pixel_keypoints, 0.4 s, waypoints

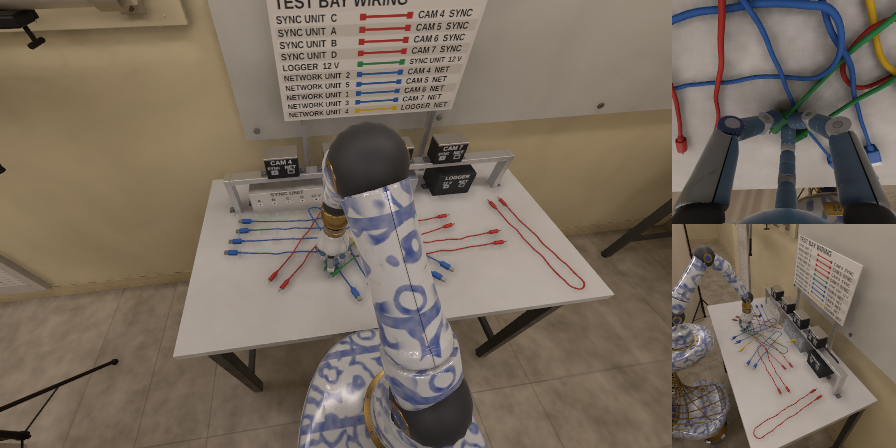R -16 119 828, -8 69 72, 80 47 -36, 7, tips 0 -12 145, 9 8 142, -4 9 143. Base. Head -8 50. Camera 1524, 0 -64 -77

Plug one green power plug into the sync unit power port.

R496502463490543463495547468t500519489i487490491m517483485 B500500500
